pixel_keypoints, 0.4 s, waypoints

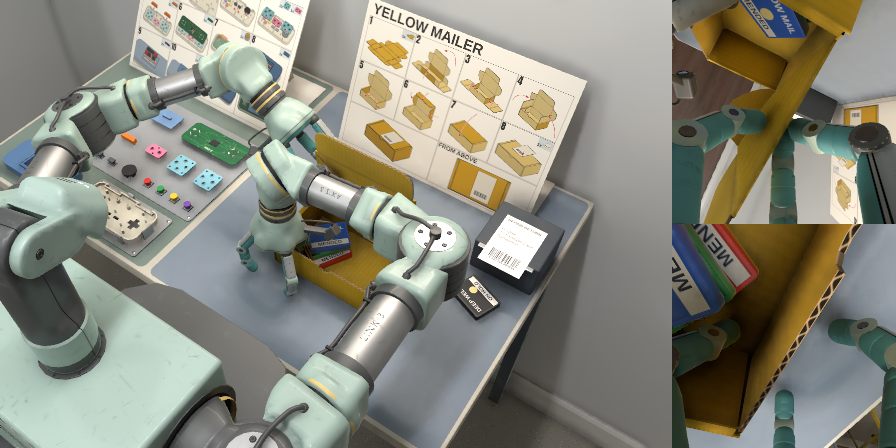R -99 78 1219, -4 67 74, -62 57 -54, 78, tips 0 -47 146, 41 23 146, -41 24 146. L -3 -90 1196, 67 73 14, -7 -13 99, 10, tips 0 12 142, 21 -12 143, 2 0 142. Base. Camera 1015, 0 -63 -78

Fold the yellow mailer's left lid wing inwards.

R444501508462545508424596503t500493502i500500500m500500500 L450343501497420499498422503t500498498i493503498m509502493 B500500500
